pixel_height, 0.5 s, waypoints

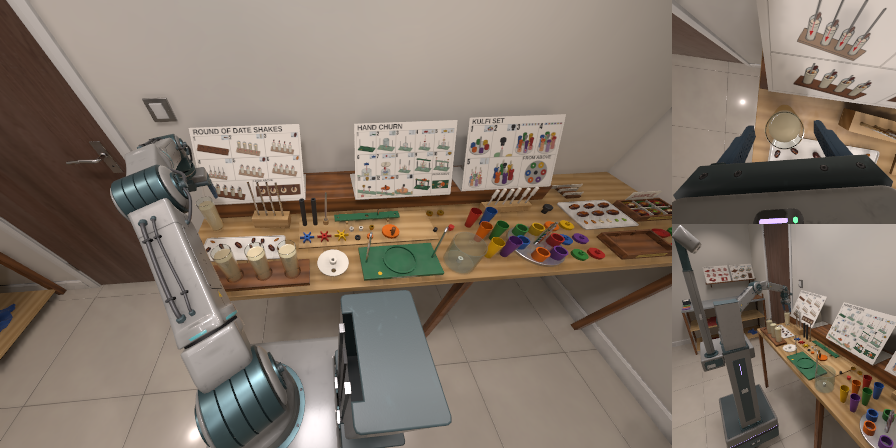R -507 568 678, -4 99 16, 95 -1 30, 84. Base. Head -95 47. Camera 736, 0 73 69, 100 0 0

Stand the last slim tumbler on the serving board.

R205204128500500500500 B500500500 E501500
